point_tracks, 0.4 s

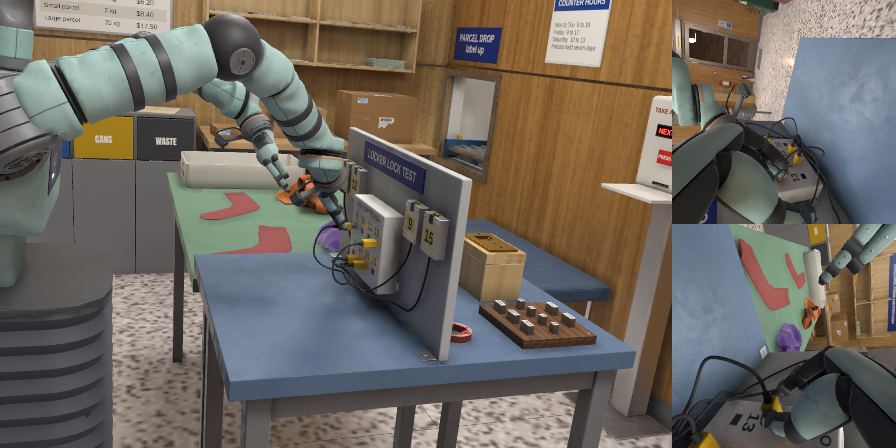R 12 -2 1295, 43 81 39, -28 -30 91, 4, tips 14 27 104, 17 49 106, 5 37 53. L -109 -81 1352, 44 81 38, -28 -27 92, 28, tips 13 -11 104, 13 -67 105, 5 -37 63. Base. Camera 1338, 8 -96 -27
0: (314.3, 170.6, 1.247)
1: (342.6, 223.6, 1.284)
2: (339.1, 220.1, 1.305)
3: (0.014, 0.027, 0.104)
4: (0.017, 0.049, 0.106)
5: (0.005, 0.037, 0.053)
10: (254.1, 133.7, 1.307)
11: (280.0, 181.4, 1.374)
12: (284.8, 186.4, 1.330)
13: (0.013, -0.011, 0.104)
14: (0.013, -0.067, 0.105)
15: (0.005, -0.037, 0.063)
base: (0.000, 0.000, 0.000)

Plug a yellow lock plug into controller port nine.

0: (312.2, 170.8, 1.246)
1: (340.5, 223.2, 1.285)
2: (337.1, 220.5, 1.303)
3: (0.015, 0.044, 0.098)
4: (0.017, 0.030, 0.098)
10: (254.0, 133.6, 1.307)
11: (279.8, 181.2, 1.375)
12: (284.7, 186.2, 1.330)
15: (0.005, -0.037, 0.062)
